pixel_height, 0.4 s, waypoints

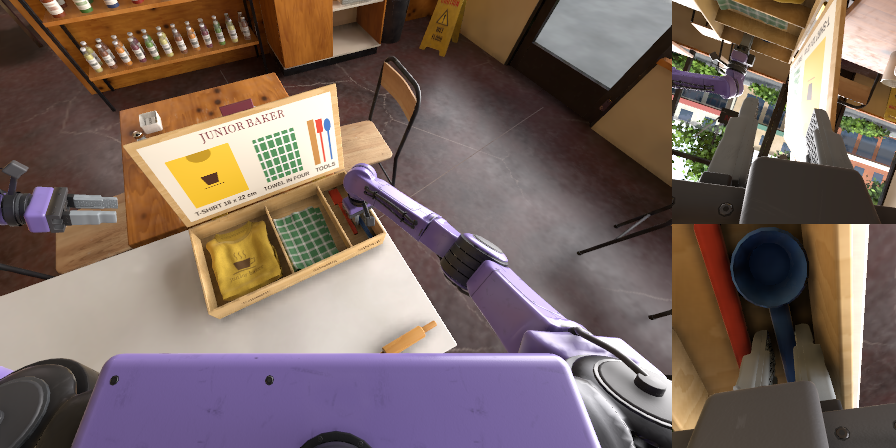R 78 752 452, 6 100 4, 89 -7 45, 19. L -525 511 330, 81 49 31, -44 17 88, 40. Base. Head 0 60. Camera 776, 0 87 50, 100 0 0

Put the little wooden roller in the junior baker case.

R359217023500500500499 L110208266 B500500500 E500499
